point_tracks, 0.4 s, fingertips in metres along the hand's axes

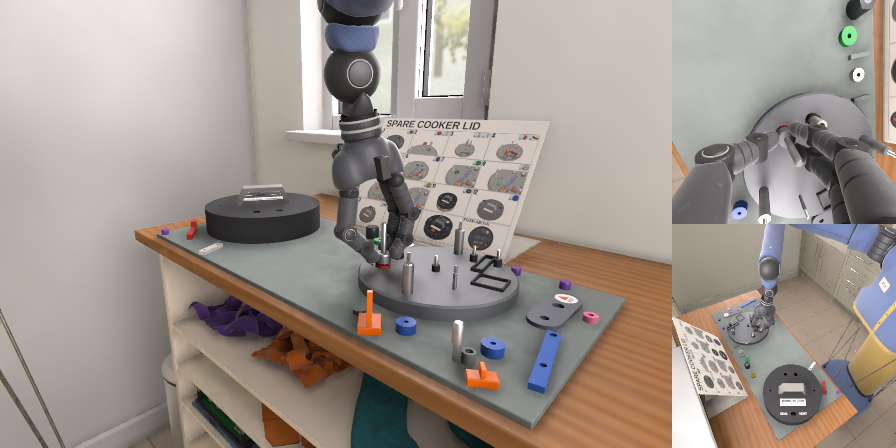R 70 38 658, 18 91 36, 86 -32 38, 12, tips 0 -18 176, 15 17 178, -15 17 178. Base. Camera 278, -1 -96 -27
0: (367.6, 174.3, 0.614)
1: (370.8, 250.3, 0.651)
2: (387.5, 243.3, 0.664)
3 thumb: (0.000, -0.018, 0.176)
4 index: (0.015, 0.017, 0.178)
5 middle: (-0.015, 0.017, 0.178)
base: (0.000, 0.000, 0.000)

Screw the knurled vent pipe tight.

0: (370.5, 173.7, 0.610)
1: (372.1, 250.2, 0.648)
2: (387.3, 241.5, 0.667)
3 thumb: (0.000, -0.020, 0.176)
4 index: (0.015, 0.019, 0.178)
5 middle: (-0.015, 0.020, 0.178)
